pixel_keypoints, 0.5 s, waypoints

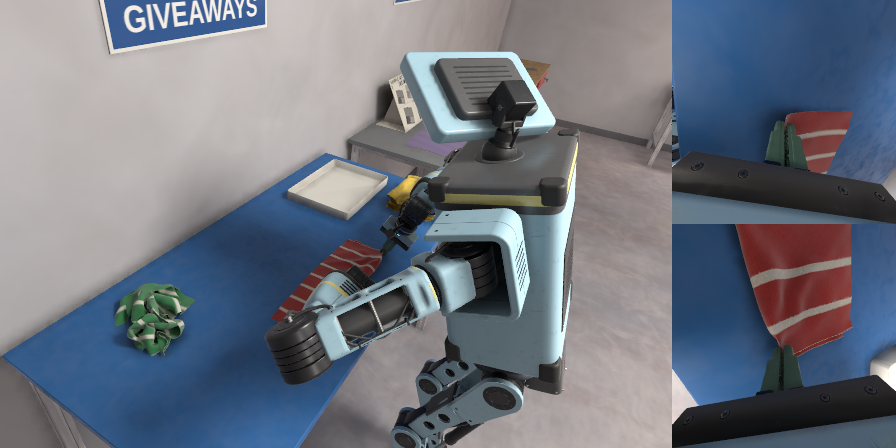R 164 90 1444, -41 63 66, -76 -63 14, 2. L -34 278 1141, -40 65 65, -77 -62 14, 2. Base. Camera 1694, 8 -83 -56

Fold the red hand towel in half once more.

R567502495556543493545531496 L506615494483644495496661492 B499501500
